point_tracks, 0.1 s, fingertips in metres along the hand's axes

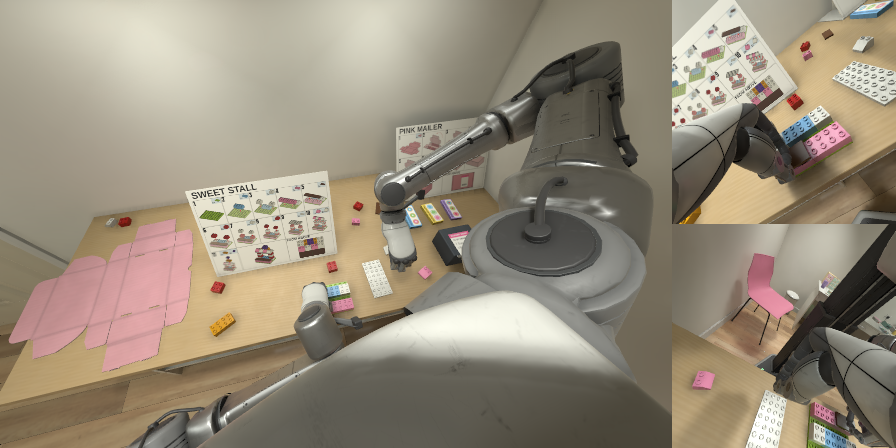R 186 112 660, 10 60 80, 18 78 -61, 0, tips 17 44 134, 19 56 136, 7 47 74, -11 45 66. L -43 246 680, 0 61 79, 21 77 -60, 0, tips 18 -44 123, 20 -56 124, 7 -47 80, -11 -43 71. Base. Head -33 52. Camera 733, 0 -61 -79
0: (405.8, 239.5, 0.564)
1: (398.4, 259.0, 0.666)
2: (400.8, 265.1, 0.654)
3 thumb: (0.017, 0.044, 0.134)
4 index: (0.019, 0.056, 0.136)
5 middle: (0.007, 0.047, 0.074)
6 ring: (-0.011, 0.045, 0.066)
10: (318.0, 290.6, 0.586)
11: (321.0, 309.3, 0.674)
12: (319.8, 302.6, 0.686)
13 thumb: (0.018, -0.044, 0.123)
14 index: (0.020, -0.056, 0.124)
15 middle: (0.007, -0.047, 0.080)
16 ring: (-0.011, -0.043, 0.071)
base: (0.000, 0.000, 0.000)
head: (-0.569, 0.912)

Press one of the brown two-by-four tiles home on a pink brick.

3 thumb: (0.018, 0.047, 0.133)
4 index: (0.019, 0.054, 0.135)
10: (317.4, 292.6, 0.593)
11: (320.5, 310.8, 0.682)
12: (319.4, 304.2, 0.694)
13 thumb: (0.019, -0.048, 0.121)
14 index: (0.020, -0.052, 0.122)
15 middle: (0.007, -0.047, 0.076)
16 ring: (-0.011, -0.043, 0.068)
head: (-0.566, 0.912)
